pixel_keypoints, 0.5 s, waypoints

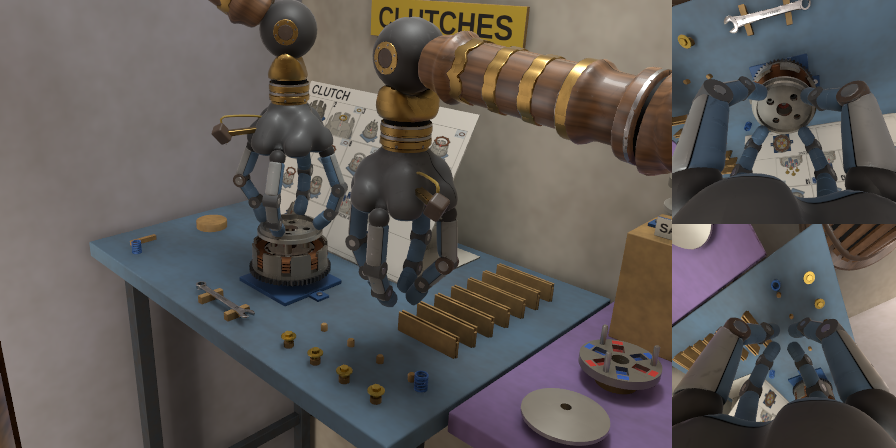R 77 78 829, -1 93 36, -85 -20 49, 24, tips 0 -22 179, 22 0 179, 0 22 178, -22 0 179. L -72 -14 1045, -2 93 37, -97 -11 23, 73, tips 0 45 178, 48 4 178, 3 -47 178, -48 -1 179. Base. Camera 1307, 1 -93 -36

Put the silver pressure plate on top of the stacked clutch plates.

R565455503574596504546585501i500500500m500499500r501501500 L452375500429482498476489502t500474488i462496483m497536484r538501483 B500500500
